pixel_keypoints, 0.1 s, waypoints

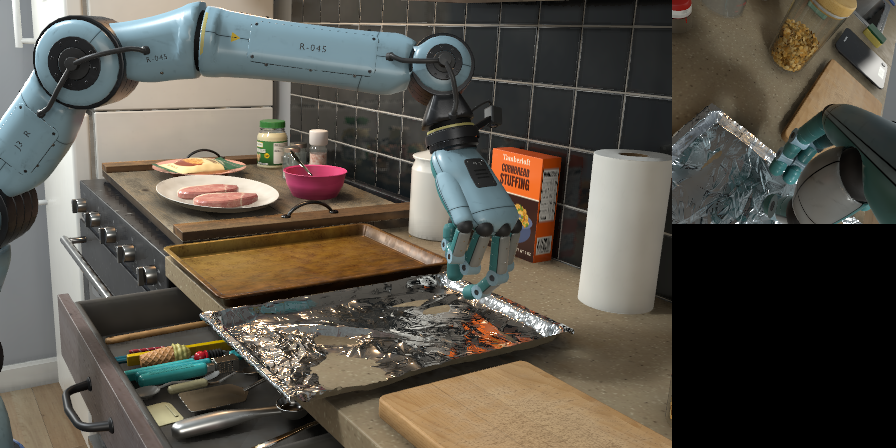R 167 68 946, -18 88 44, 54 46 -70, 20, tips 18 37 148, 28 74 149, 7 75 149, -12 48 79, -26 46 71. Camera 395, 3 -97 -25

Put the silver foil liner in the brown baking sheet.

R703500479664611484688640479t500499500m500500500r500500500l500500499
